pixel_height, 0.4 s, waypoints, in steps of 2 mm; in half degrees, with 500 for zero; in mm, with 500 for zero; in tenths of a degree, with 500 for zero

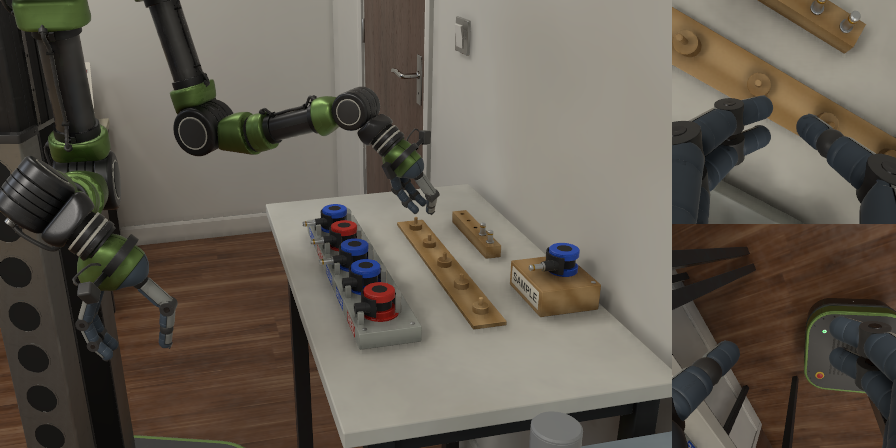R -285 537 894, 14 99 -1, -99 14 4, 62, tips 0 -40 146, 12 39 147, -12 39 146. L 155 553 1408, 38 89 23, 59 -5 -80, 17, tips 0 17 146, 12 -16 146, -12 -16 147. Base. Camera 1510, -1 39 92, 100 3 0

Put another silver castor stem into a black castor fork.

R135340487500500500501t500500500i500501500m500500500 L480203467454465529501t500501501i500500500m500500500 B500500500
